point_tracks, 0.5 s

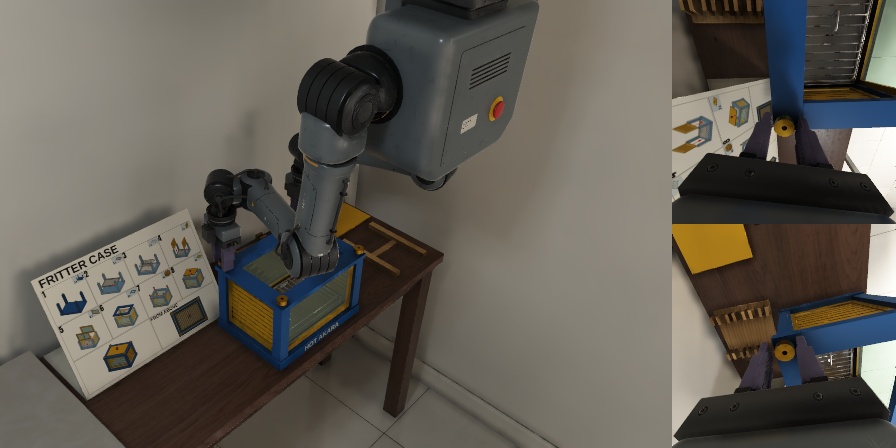R -93 -21 1745, -8 82 57, 73 43 -53, 35. L -276 90 1561, -7 82 57, 60 49 -63, 34. Base. Camera 1195, 7 -82 -57
0: (302.9, 177.4, 1.677)
1: (293.9, 211.0, 1.759)
2: (307.9, 219.5, 1.730)
10: (220.8, 219.4, 1.493)
11: (227.6, 265.7, 1.544)
12: (216.8, 254.0, 1.578)
base: (0.000, 0.000, 0.000)

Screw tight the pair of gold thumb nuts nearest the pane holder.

0: (302.7, 177.5, 1.677)
1: (291.0, 216.6, 1.736)
2: (310.2, 214.1, 1.753)
10: (221.1, 219.1, 1.493)
11: (233.6, 259.0, 1.566)
12: (211.1, 260.0, 1.556)
